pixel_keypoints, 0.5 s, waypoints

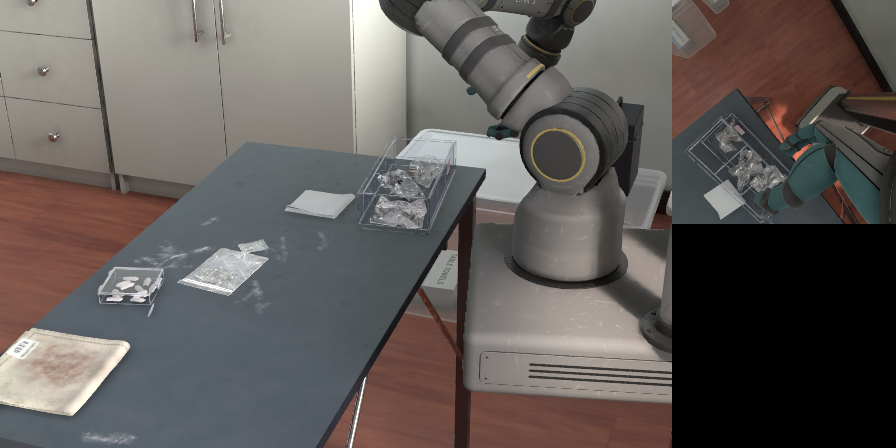R 229 -176 1653, -83 34 44, 48 83 28, 58, tips 13 4 105, 18 75 106, 4 75 105. Base. Camera 754, -3 -89 -45

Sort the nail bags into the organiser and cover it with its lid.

done
